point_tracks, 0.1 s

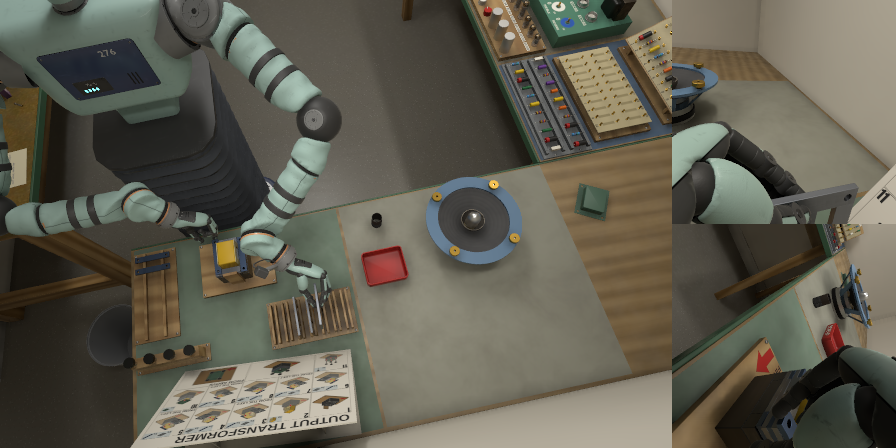R -336 37 1097, 14 67 73, 97 -22 2, 12, tips 13 22 105, 13 56 105, 6 36 62. L -41 180 959, 19 94 27, -98 21 -2, 1, tips 12 -31 104, 17 -45 105, 4 -45 105. Base. Camera 1097, -7 -37 -93
0: (188.5, 205.1, 1.010)
1: (200.7, 238.6, 1.097)
2: (212.5, 235.9, 1.097)
3: (0.013, 0.022, 0.105)
4: (0.013, 0.056, 0.105)
5: (0.006, 0.036, 0.062)
10: (306.0, 253.2, 0.926)
11: (312.7, 302.6, 0.958)
12: (321.5, 300.7, 0.959)
13: (0.012, -0.031, 0.104)
14: (0.017, -0.045, 0.105)
15: (0.004, -0.045, 0.105)
base: (0.000, 0.000, 0.000)

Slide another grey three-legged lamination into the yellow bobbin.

0: (188.3, 206.0, 1.009)
1: (200.6, 239.4, 1.097)
2: (212.4, 236.7, 1.097)
3: (0.013, 0.023, 0.104)
4: (0.013, 0.055, 0.105)
5: (0.006, 0.036, 0.063)
10: (306.3, 250.5, 0.934)
11: (311.0, 300.9, 0.960)
12: (319.6, 299.2, 0.962)
13: (0.014, -0.044, 0.099)
14: (0.017, -0.036, 0.102)
15: (0.004, -0.039, 0.102)
